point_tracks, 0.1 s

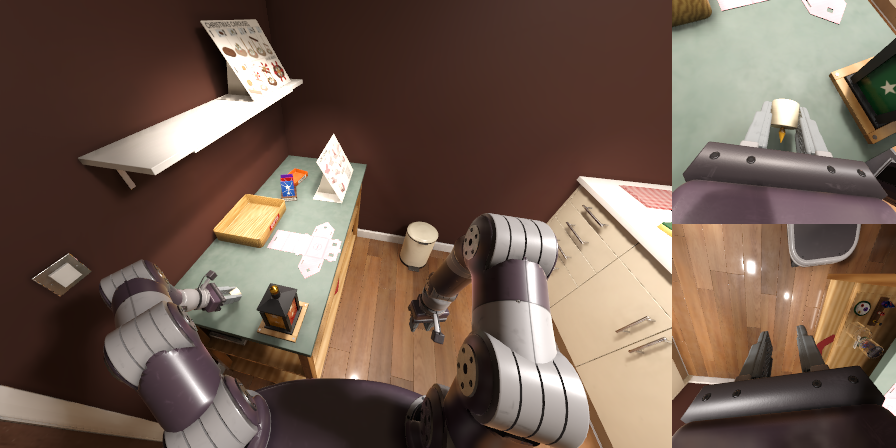R 265 322 710, 0 74 67, -100 4 -4, 36. L -396 274 874, 46 16 87, 71 53 -47, 35. Base. Camera 859, 0 -73 -68
0: (429.3, 305.9, 0.629)
1: (427.3, 324.1, 0.711)
2: (409.9, 325.1, 0.709)
10: (203.8, 297.0, 0.769)
11: (237.1, 297.9, 0.861)
12: (230.2, 288.5, 0.887)
base: (0.000, 0.000, 0.000)

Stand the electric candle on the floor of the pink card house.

0: (435.4, 305.7, 0.641)
1: (432.9, 323.8, 0.722)
2: (415.9, 325.1, 0.719)
10: (214.1, 286.5, 0.785)
11: (244.2, 288.9, 0.882)
12: (238.9, 278.4, 0.902)
